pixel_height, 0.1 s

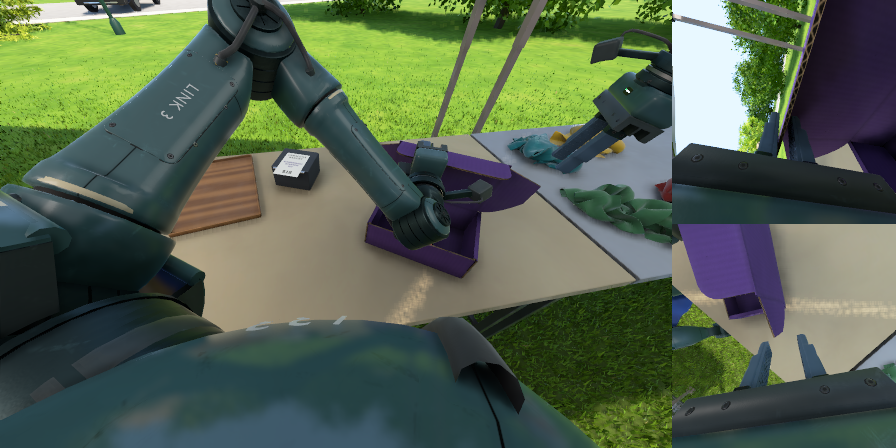R 409 223 351, -23 97 11, 43 0 90, 36. L 176 244 409, 27 3 96, -2 100 -2, 14. Base. Head 26 49. Camera 470, 0 75 66, 100 0 0

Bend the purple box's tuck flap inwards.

R564157247 L423147232482499508501 B500500500
